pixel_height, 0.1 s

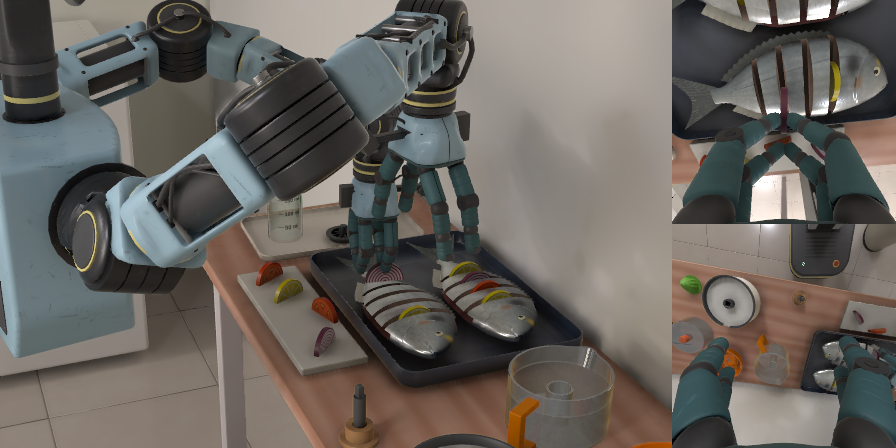R 97 506 1146, 0 100 0, -51 0 86, 112, tips 19 -66 131, 19 66 131, -19 66 131, -19 -66 131. L 49 709 1470, -1 100 -1, 23 0 -97, 2, tips 19 9 132, 19 -9 132, -19 -5 130, -19 7 131. Base. Camera 808, 0 40 91, 100 0 0

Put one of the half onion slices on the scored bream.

R423223302 L385267087501486499498t500493498i500512496m500507497r500494497 B500500500
